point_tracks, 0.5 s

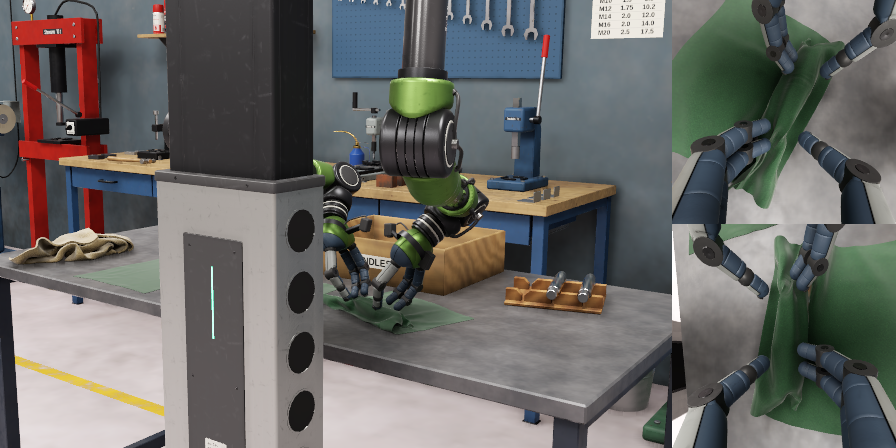R 97 145 1590, -39 85 36, 70 1 71, 30, tips 0 -24 146, 12 23 147, -12 23 147. L 32 132 1659, 30 94 -14, -55 5 -83, 29, tips 0 24 146, 12 -23 147, -12 -21 146. Base. Camera 458, 0 -99 -17
0: (413.3, 246.9, 1.546)
1: (377.7, 300.8, 1.572)
2: (395.1, 299.5, 1.608)
3: (0.000, -0.024, 0.146)
4: (0.012, 0.023, 0.147)
5: (-0.012, 0.023, 0.147)
10: (333.0, 232.4, 1.676)
11: (344.4, 291.6, 1.639)
12: (357.9, 288.6, 1.680)
13: (0.000, 0.024, 0.146)
14: (0.012, -0.023, 0.147)
15: (-0.012, -0.021, 0.146)
base: (0.000, 0.000, 0.000)

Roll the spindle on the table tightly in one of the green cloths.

0: (414.6, 253.2, 1.551)
1: (379.0, 306.9, 1.577)
2: (396.5, 305.4, 1.613)
5: (-0.012, 0.023, 0.146)
10: (334.2, 239.6, 1.680)
11: (345.1, 298.9, 1.641)
12: (359.4, 295.6, 1.685)
15: (-0.012, -0.027, 0.147)
